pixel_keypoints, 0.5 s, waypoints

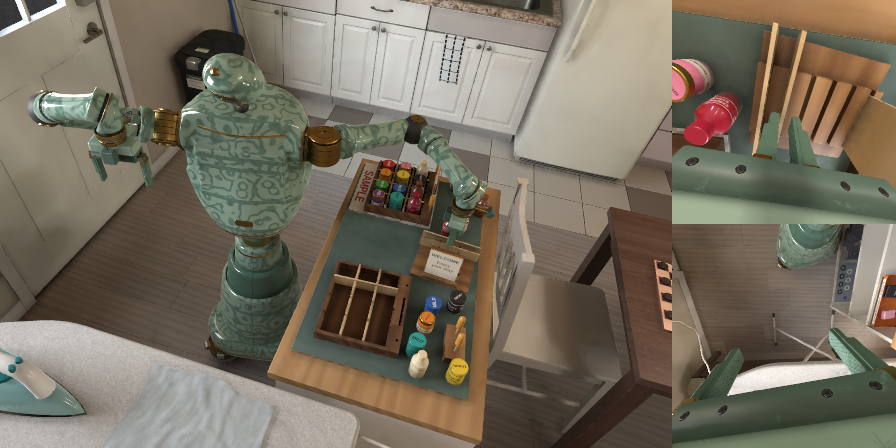R -548 -120 1227, -6 71 70, 99 12 -3, 110. L 369 48 1505, -8 72 69, -37 62 -69, 14. Base. Camera 1149, 6 -71 -70

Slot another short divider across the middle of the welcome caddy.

R278373500 L621492514611536514613526513 B500500500
